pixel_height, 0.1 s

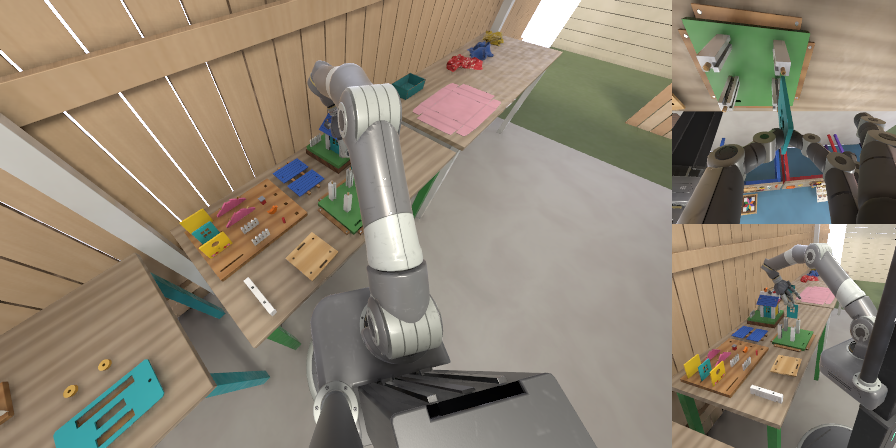R 89 587 688, 46 85 -25, 65 -13 75, 0, tips 0 -10 175, 30 99 175, 0 12 177, -30 95 176. Base. Camera 813, 0 84 54, 100 0 0

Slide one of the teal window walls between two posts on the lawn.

R358154226500500500501t500524487i500500500m500458473r500500500
